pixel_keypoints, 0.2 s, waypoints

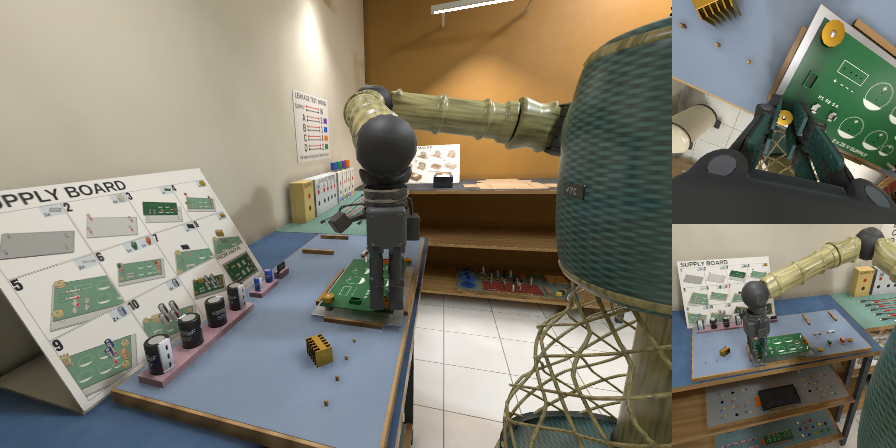R 81 112 504, 5 97 25, 12 -25 96, 18. Base. Camera 300, -5 -97 -24

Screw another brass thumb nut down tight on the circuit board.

R549494498542607515558598480 B500500500
